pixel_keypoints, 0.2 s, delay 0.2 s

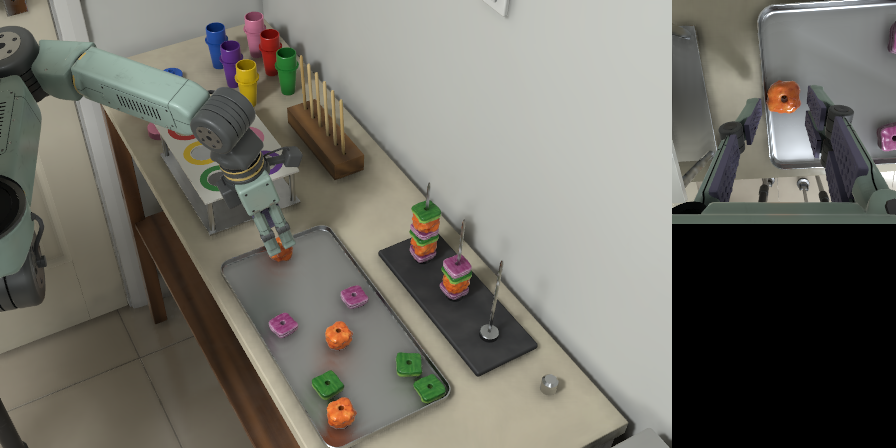R -100 10 1395, 22 62 75, 42 64 -65, 44. Base. Camera 1049, -1 -71 -70

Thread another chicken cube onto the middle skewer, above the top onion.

R415453515430506514444546514 B500500500
